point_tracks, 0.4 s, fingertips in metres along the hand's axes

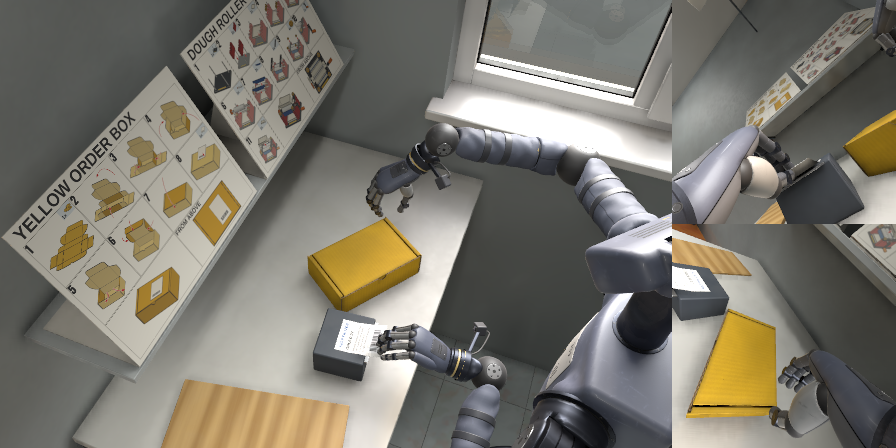R 129 -35 1539, 0 65 76, -99 10 -9, 35, tips 15 22 124, 21 71 125, 4 72 125, -12 72 122, -28 74 109. L 102 245 1359, -87 10 49, 42 68 60, 0, tips 15 -40 124, 21 -51 125, 4 -52 125, -12 -48 121, -27 -49 109. Base. Camera 1286, 0 -65 -76
0: (392.9, 172.8, 1.448)
1: (400.6, 207.3, 1.542)
2: (378.1, 209.6, 1.537)
3 thumb: (0.015, 0.022, 0.124)
4 index: (0.021, 0.071, 0.125)
5 middle: (0.004, 0.072, 0.125)
6 ring: (-0.012, 0.072, 0.122)
7 little: (-0.028, 0.074, 0.109)
10: (437.7, 338.8, 1.301)
11: (385.4, 342.5, 1.365)
12: (381.9, 337.0, 1.353)
13 thumb: (0.015, -0.040, 0.124)
14 index: (0.021, -0.051, 0.125)
15 middle: (0.004, -0.052, 0.125)
16 ring: (-0.012, -0.048, 0.121)
17 little: (-0.027, -0.049, 0.109)
base: (0.000, 0.000, 0.000)

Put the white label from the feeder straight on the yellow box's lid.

0: (393.0, 172.7, 1.448)
1: (400.8, 207.2, 1.542)
2: (378.2, 209.5, 1.537)
4 index: (0.021, 0.072, 0.125)
5 middle: (0.004, 0.072, 0.126)
6 ring: (-0.012, 0.072, 0.121)
10: (440.6, 329.5, 1.272)
11: (387.1, 333.6, 1.337)
12: (383.5, 328.0, 1.325)
13 thumb: (0.016, -0.051, 0.120)
14 index: (0.020, -0.045, 0.123)
15 middle: (0.005, -0.050, 0.124)
16 ring: (-0.012, -0.048, 0.122)
